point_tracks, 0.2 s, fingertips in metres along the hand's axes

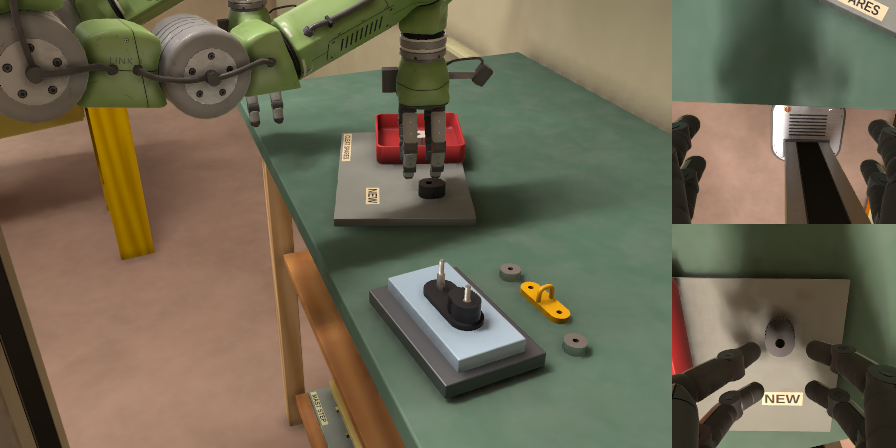R 118 -89 989, 4 86 50, -1 50 -86, 35, tips 18 -25 147, 18 25 147, -18 25 147, -18 -25 146. L -128 -199 1143, 3 87 50, 30 47 -83, 126, tips 18 74 147, 18 -74 147, -18 -74 147, -18 74 147. Base. Camera 491, -3 -87 -50
0: (421.2, 76.6, 0.928)
1: (417.5, 151.5, 1.012)
2: (421.3, 168.2, 0.965)
3 thumb: (0.018, -0.025, 0.147)
4 index: (0.018, 0.025, 0.147)
5 middle: (-0.018, 0.025, 0.147)
6 ring: (-0.018, -0.025, 0.146)
10: (248.7, 25.3, 1.084)
11: (265.5, 115.4, 1.083)
12: (247.0, 86.0, 1.204)
13 thumb: (0.018, 0.074, 0.147)
14 index: (0.018, -0.074, 0.147)
15 middle: (-0.018, -0.074, 0.147)
16 ring: (-0.018, 0.074, 0.147)
base: (0.000, 0.000, 0.000)

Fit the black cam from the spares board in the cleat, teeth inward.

0: (420.3, 81.2, 0.933)
1: (416.7, 155.4, 1.017)
2: (420.5, 172.1, 0.970)
10: (248.7, 25.3, 1.083)
11: (265.4, 115.3, 1.083)
12: (246.9, 86.0, 1.204)
